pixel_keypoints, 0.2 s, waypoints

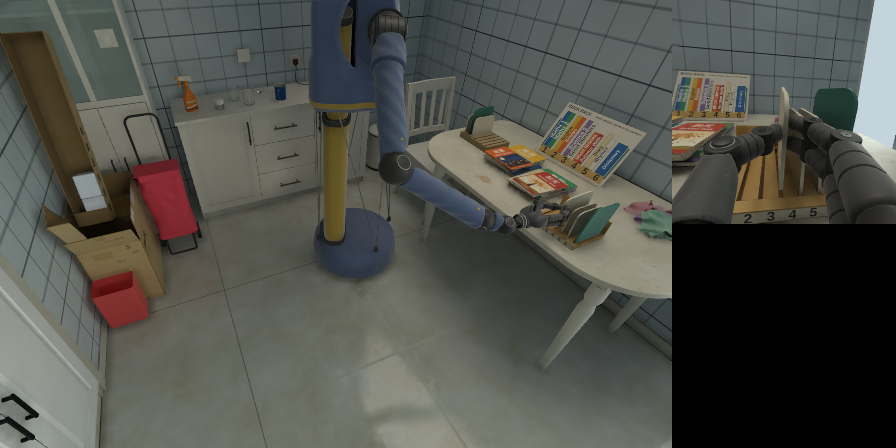R 916 -60 1449, 95 -24 18, 30 63 -72, 0, tips 0 -11 175, 15 11 178, -15 11 178. Base. Camera 1754, 1 -77 -64

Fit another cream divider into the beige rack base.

R699488499722476498725481498t500518491i500481491m500484493 B500500500
